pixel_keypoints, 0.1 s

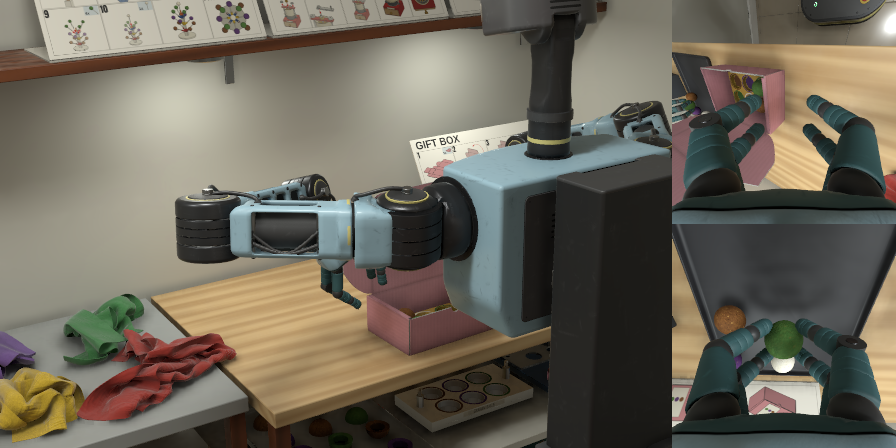R 410 46 2140, 4 94 33, -85 20 -48, 23, tips 19 -19 130, 19 20 130, -19 19 130, -19 -19 130. L 48 113 1751, 45 73 52, -73 64 -25, 46, tips 18 31 131, 19 -31 131, -19 -31 131, -19 30 131. Base. Camera 827, -3 -95 -32

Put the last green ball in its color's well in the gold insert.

R684423481689500480679504483t499505499i500491497m500491497r500509497 L495521500512611500540574500t500500500i500500500m500499500r500500500 B500500500
